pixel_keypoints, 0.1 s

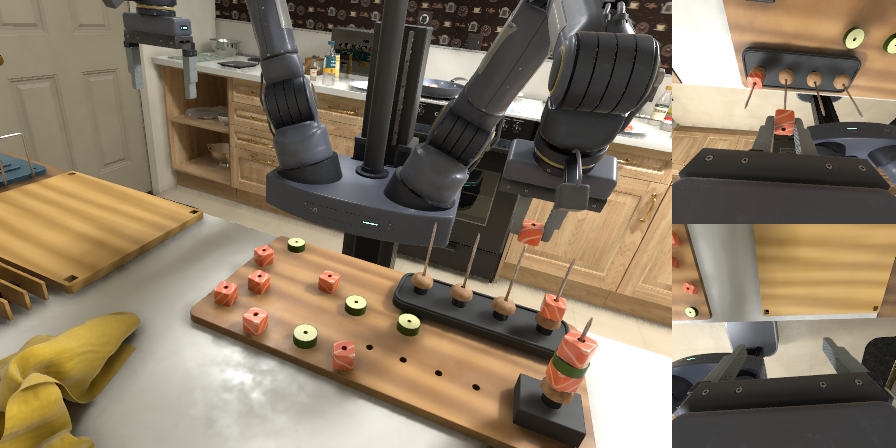R -324 -258 769, -9 88 47, -94 -24 26, 110. L 263 4 548, 8 64 76, -91 -26 32, 27. Base. Camera 421, 9 -88 -46

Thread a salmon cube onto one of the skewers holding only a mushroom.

R321188500 L724402502676498500711509504
